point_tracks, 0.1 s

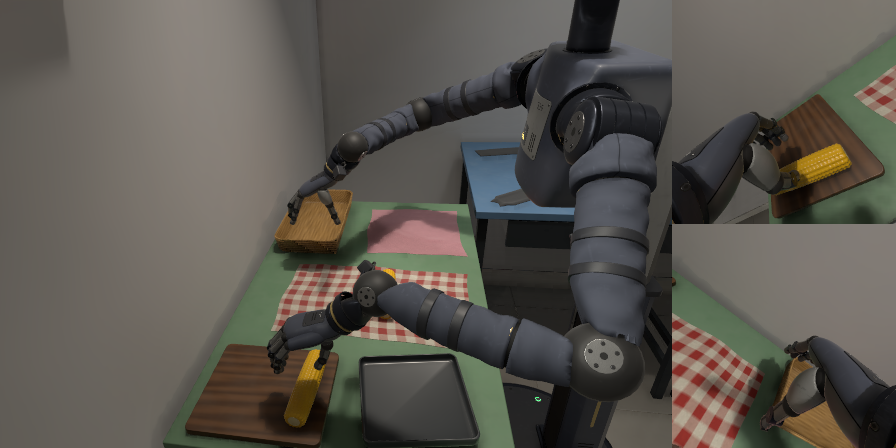R -55 -10 1190, 5 88 48, -99 -3 15, 96, tips 15 -12 123, 21 106 124, 4 106 125, -13 107 122, -28 104 102. L -64 249 832, -13 85 50, 98 18 -5, 48, tips 15 -15 124, 21 -78 125, 4 -79 125, -13 -79 122, -28 -81 110. Camera 711, -5 -88 -48
0: (310.4, 176.7, 1.133)
1: (335.8, 219.7, 1.181)
2: (292.4, 218.6, 1.199)
3: (0.015, -0.012, 0.123)
4: (0.021, 0.106, 0.124)
5: (0.004, 0.106, 0.125)
6: (-0.013, 0.107, 0.122)
7: (-0.028, 0.104, 0.102)
10: (307.0, 309.2, 0.772)
11: (318.5, 362.6, 0.830)
12: (282.1, 355.1, 0.834)
13: (0.015, -0.015, 0.124)
14: (0.021, -0.078, 0.125)
15: (0.004, -0.079, 0.125)
16: (-0.013, -0.079, 0.122)
17: (-0.028, -0.081, 0.110)

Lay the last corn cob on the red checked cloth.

0: (310.5, 176.5, 1.133)
1: (336.0, 219.5, 1.182)
2: (292.5, 218.4, 1.200)
10: (304.8, 313.0, 0.772)
11: (317.1, 366.3, 0.830)
12: (280.8, 359.3, 0.833)
13: (0.015, -0.016, 0.124)
15: (0.004, -0.078, 0.125)
17: (-0.028, -0.080, 0.110)
